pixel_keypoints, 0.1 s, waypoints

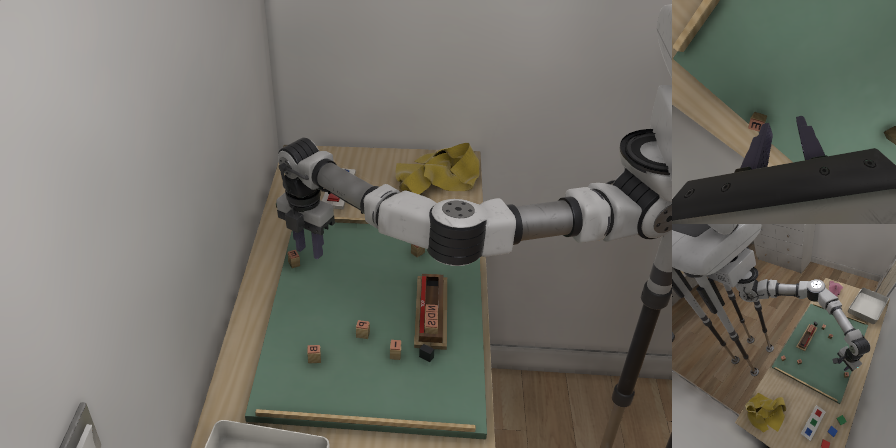R -55 50 1622, 6 78 62, 81 33 -49, 35. Base. Camera 1980, -4 -78 -62

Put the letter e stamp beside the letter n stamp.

R457462511455520513468540507 B500500500
